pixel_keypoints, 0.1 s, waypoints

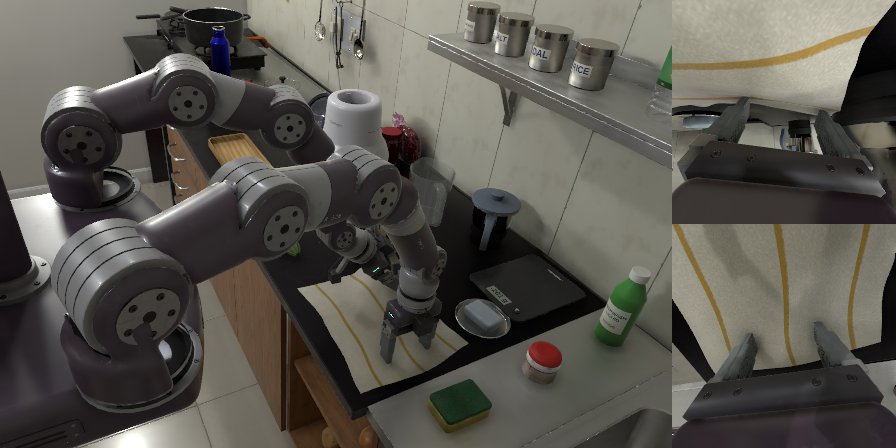R 138 244 1030, -6 82 57, 89 -21 40, 80. L 137 105 1192, 61 40 68, -27 -70 66, 92. Base. Camera 789, 6 -82 -57

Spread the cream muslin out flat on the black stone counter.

R576618501547697501588673501 L529539503551541503568595504 B500499500
